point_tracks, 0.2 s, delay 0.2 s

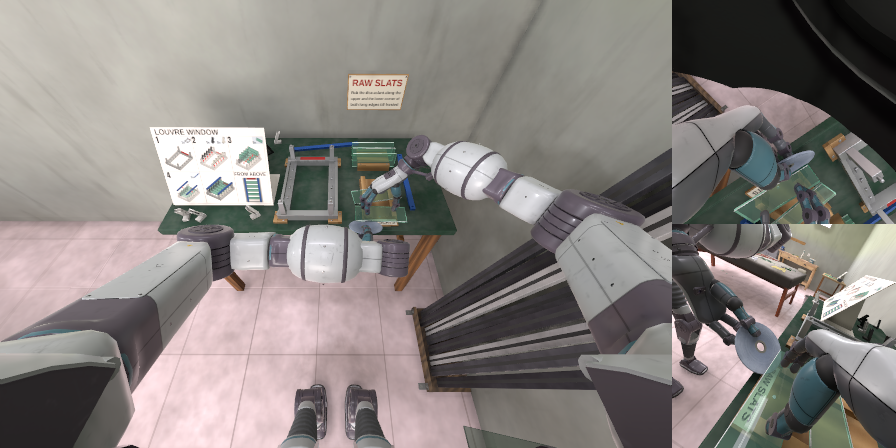R 175 -61 878, -1 73 68, -100 6 -8, 87, tips 21 4 154, 34 111 155, 9 111 154. L 104 29 802, -3 -64 76, 7 -76 -64, 0, tips 18 -47 153, 34 -66 154, 5 -69 155. Base. Head 0 54. Camera 727, 0 -58 -81
0: (384.6, 181.0, 0.796)
1: (392.9, 206.6, 0.882)
2: (366.2, 208.1, 0.874)
3: (0.021, 0.004, 0.154)
4: (0.034, 0.111, 0.155)
5: (0.009, 0.111, 0.154)
10: (368.9, 256.4, 0.710)
11: (364.5, 228.9, 0.795)
12: (363.6, 233.1, 0.808)
13: (0.018, -0.047, 0.153)
14: (0.034, -0.066, 0.154)
15: (0.005, -0.069, 0.155)
base: (0.000, 0.000, 0.000)
head: (0.002, 0.951)

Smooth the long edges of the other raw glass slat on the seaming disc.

0: (384.1, 186.5, 0.817)
1: (391.8, 211.5, 0.901)
2: (366.5, 213.0, 0.891)
3: (0.016, 0.010, 0.154)
4: (0.034, 0.112, 0.155)
5: (0.008, 0.116, 0.157)
10: (372.2, 255.2, 0.715)
11: (367.0, 227.6, 0.799)
12: (366.1, 231.7, 0.812)
13: (0.021, -0.075, 0.141)
14: (0.031, -0.055, 0.149)
15: (0.007, -0.049, 0.144)
